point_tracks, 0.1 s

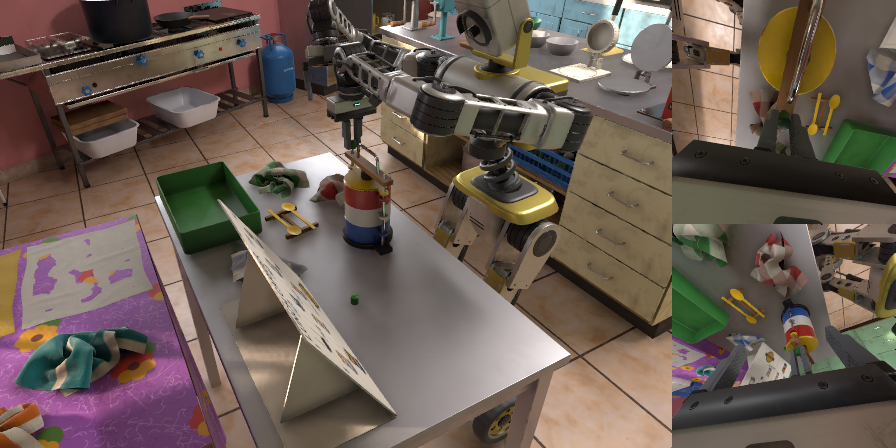R -9 -346 1326, 12 98 16, 98 -15 16, 110. L 41 -201 1243, 4 83 56, -89 28 -36, 17. Base. Camera 757, -4 -83 -56
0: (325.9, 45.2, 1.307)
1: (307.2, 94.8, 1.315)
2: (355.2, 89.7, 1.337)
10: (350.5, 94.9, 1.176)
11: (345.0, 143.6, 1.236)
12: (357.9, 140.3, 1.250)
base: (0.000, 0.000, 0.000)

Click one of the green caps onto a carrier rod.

0: (325.8, 45.2, 1.307)
1: (307.2, 94.7, 1.315)
2: (355.2, 89.7, 1.336)
10: (350.5, 96.2, 1.178)
11: (347.9, 144.0, 1.241)
12: (354.9, 142.2, 1.248)
